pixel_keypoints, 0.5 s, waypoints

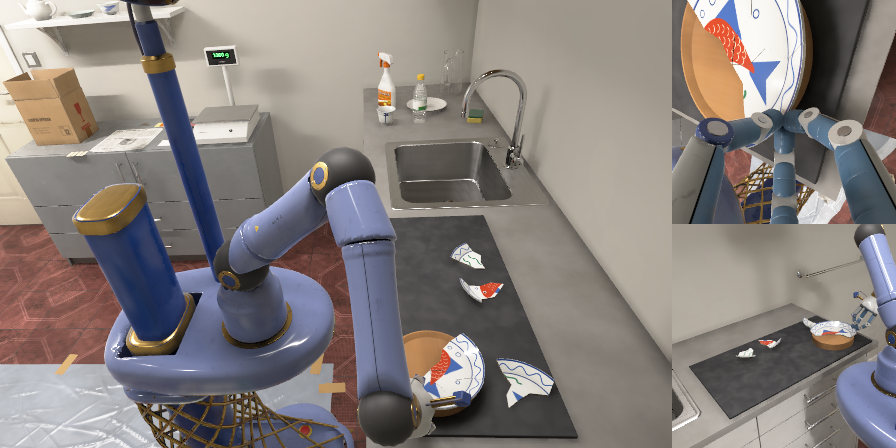R 144 328 750, 31 34 89, -33 91 -24, 0, tips 0 -9 146, 6 4 146, -6 4 145. Base. Camera 767, -7 -82 -57

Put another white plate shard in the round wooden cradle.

R566773501580753503574784498t500493500i508505501m493504501 B500500500
